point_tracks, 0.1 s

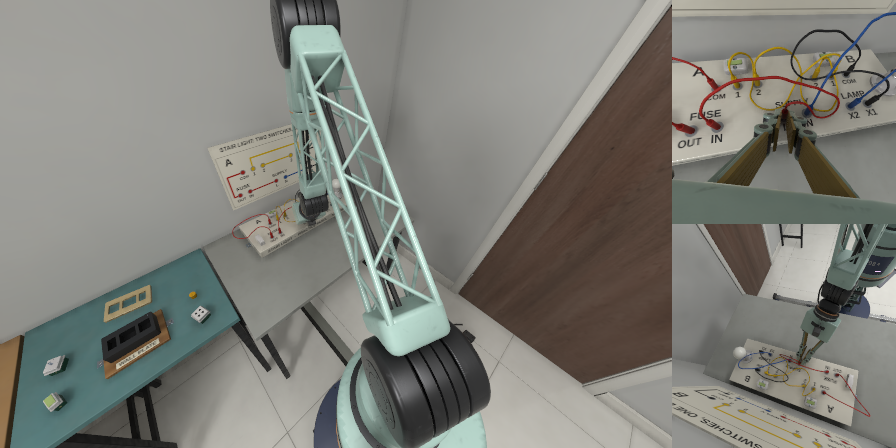R -167 -23 1127, -26 16 95, 92 -27 29, 11. Base. Camera 1631, 0 -72 -69
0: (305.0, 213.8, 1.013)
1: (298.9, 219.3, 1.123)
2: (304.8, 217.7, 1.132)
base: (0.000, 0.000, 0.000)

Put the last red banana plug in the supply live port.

0: (304.9, 213.6, 1.012)
1: (297.4, 219.6, 1.120)
2: (306.2, 217.1, 1.133)
